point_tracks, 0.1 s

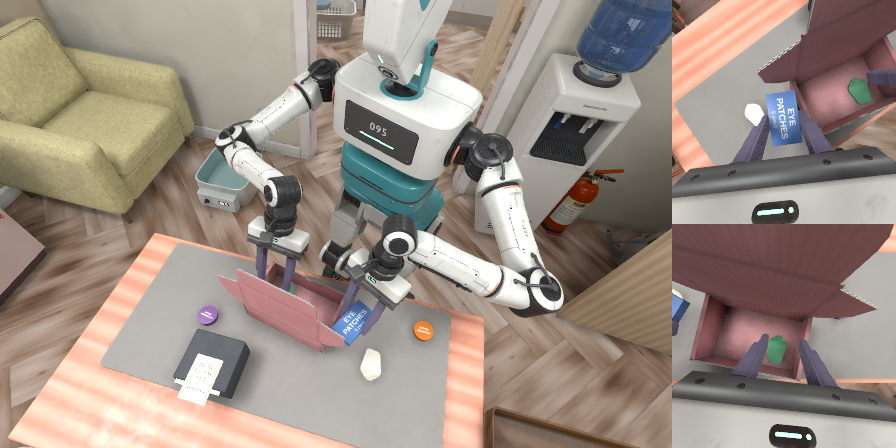R -151 145 842, -17 82 55, -93 -32 19, 57. L 45 216 785, -27 76 60, -73 -56 38, 53. Base. Camera 875, 4 -60 -80
0: (276.7, 243.9, 0.776)
1: (287.1, 288.2, 0.835)
2: (258.9, 276.9, 0.849)
10: (372.5, 283.5, 0.713)
11: (342.7, 307.4, 0.798)
12: (367.1, 329.0, 0.771)
base: (0.000, 0.000, 0.000)

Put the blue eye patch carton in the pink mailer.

0: (257.0, 235.2, 0.763)
1: (273.0, 280.3, 0.822)
2: (240.7, 272.3, 0.832)
10: (365.0, 278.7, 0.718)
11: (337.0, 305.3, 0.800)
12: (361.8, 323.9, 0.776)
